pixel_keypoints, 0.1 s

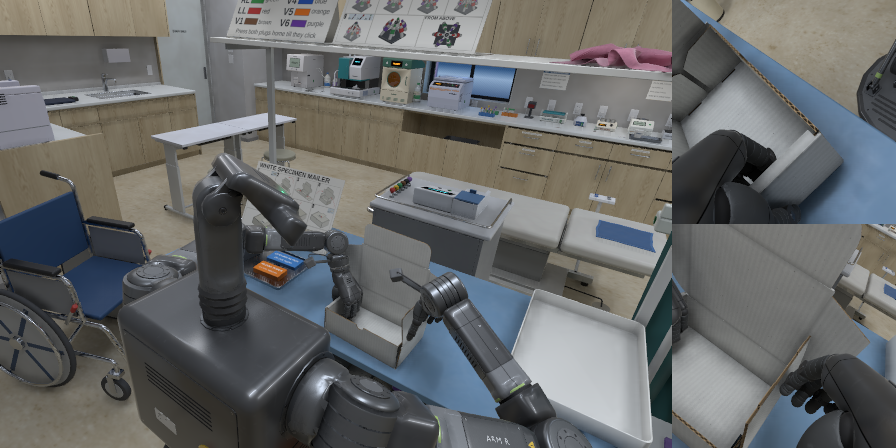R 195 248 957, -26 81 53, 45 -39 81, 70, tips 15 5 124, 22 91 125, 4 88 125, -13 89 122, -27 91 108. L 8 270 1178, -23 81 55, -64 -54 54, 4, tips 16 -42 124, 21 -61 124, 4 -59 124, -12 -56 121, -27 -61 109. Base. Camera 788, 4 -89 -45

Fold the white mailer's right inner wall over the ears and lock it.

R588590525567663513573625523t500498500i500502500m500502500r500502500l500501500 L511590500500629499503634503t501467481i499515495m501508497r500502499l500500500 B500500500
